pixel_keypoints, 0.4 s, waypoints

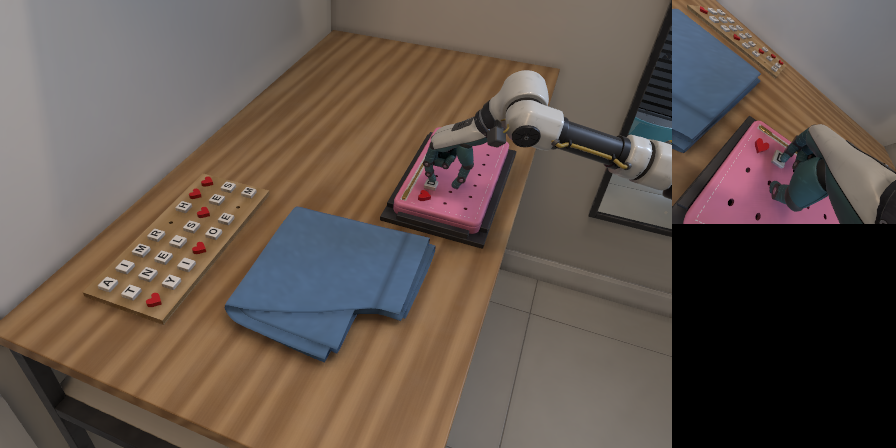R 211 -87 1090, -2 75 66, -91 -29 30, 18, tips 15 24 124, 15 69 125, 6 43 74, -10 40 66, -21 39 60. Base. Camera 710, 0 -76 -65

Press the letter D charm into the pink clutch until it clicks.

R616368513618450511596441513t500500500i500501500l500500499 B500500500
